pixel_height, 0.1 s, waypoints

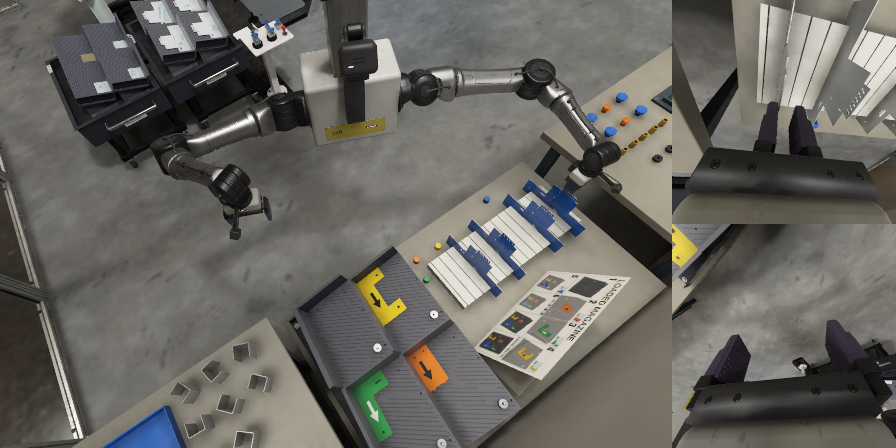R -321 935 499, 0 100 0, -99 0 -15, 94. L 733 1183 701, -4 100 -1, -83 -4 -56, 17. Base. Camera 1385, -7 89 44, 100 8 0

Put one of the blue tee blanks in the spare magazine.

R250215451 L571186193500500499499 B500500500
